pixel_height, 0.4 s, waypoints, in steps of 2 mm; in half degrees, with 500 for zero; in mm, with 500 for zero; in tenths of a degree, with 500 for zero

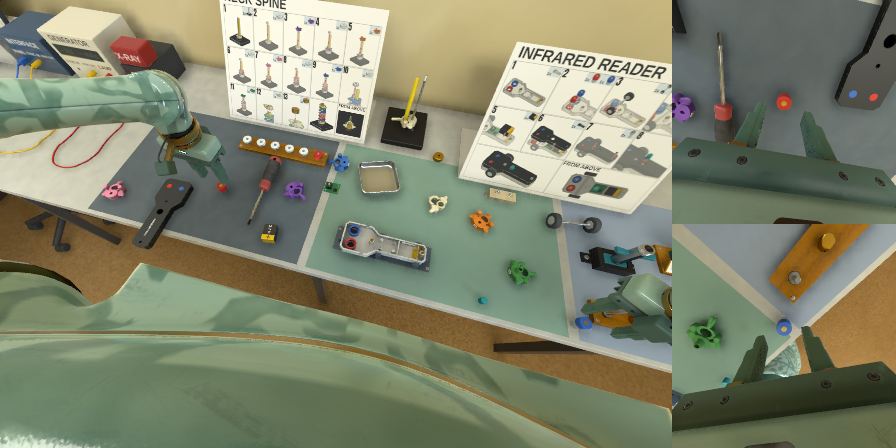R 490 498 52, 0 100 0, 66 0 -76, 44. L -290 492 374, 1 100 2, -95 0 32, 45. Base. Camera 1362, 0 89 45, 100 0 0

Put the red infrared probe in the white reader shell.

L219183416499500500500 B500500500
